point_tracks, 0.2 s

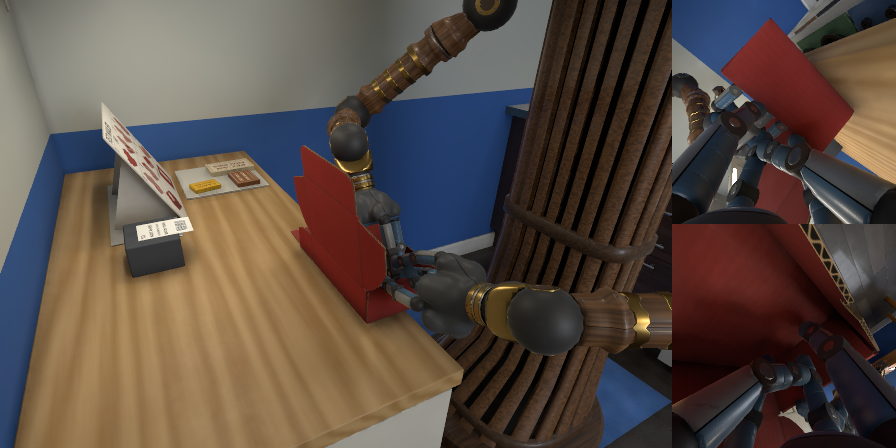R 97 106 841, 25 97 -3, 39 -13 -91, 0, tips 0 26 159, 32 5 189, -1 34 190, -32 3 190. L 128 108 749, -43 -2 90, 17 98 10, 0, tips 0 -28 160, 32 -10 189, -1 -35 190, -31 -10 189. Base. Camera 1382, 1 -89 -46
0: (367.8, 218.3, 0.846)
1: (380.3, 275.4, 0.850)
2: (385.2, 275.2, 0.832)
3: (0.000, 0.026, 0.159)
4: (0.032, 0.005, 0.189)
5: (-0.001, 0.034, 0.190)
6: (-0.032, 0.003, 0.190)
10: (450.8, 294.3, 0.641)
11: (406.5, 287.9, 0.750)
12: (404.9, 277.2, 0.748)
13: (0.000, -0.028, 0.160)
14: (0.032, -0.010, 0.189)
15: (-0.001, -0.035, 0.190)
16: (-0.031, -0.010, 0.189)
base: (0.000, 0.000, 0.000)

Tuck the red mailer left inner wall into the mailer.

0: (362.0, 201.1, 0.853)
1: (374.2, 257.9, 0.857)
2: (378.9, 257.3, 0.839)
3: (0.000, 0.026, 0.158)
4: (0.032, 0.005, 0.190)
5: (-0.001, 0.034, 0.189)
6: (-0.032, 0.003, 0.189)
10: (451.7, 287.0, 0.636)
11: (407.8, 284.0, 0.745)
12: (405.9, 273.2, 0.744)
13: (0.000, -0.028, 0.159)
14: (0.031, 0.024, 0.187)
15: (-0.001, -0.032, 0.190)
16: (-0.034, 0.027, 0.187)
